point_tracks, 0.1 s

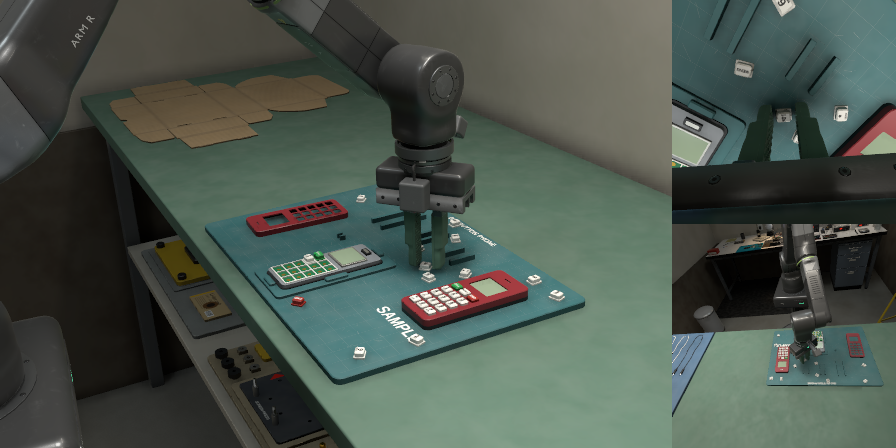R 113 40 1086, 6 91 40, 89 13 -43, 20. Base. Camera 507, -6 -91 -40
0: (423.1, 164.9, 1.038)
1: (410.4, 253.1, 1.095)
2: (440.4, 257.7, 1.077)
base: (0.000, 0.000, 0.000)

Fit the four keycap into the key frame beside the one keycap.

0: (423.2, 164.6, 1.038)
1: (414.2, 253.3, 1.092)
2: (436.7, 256.7, 1.079)
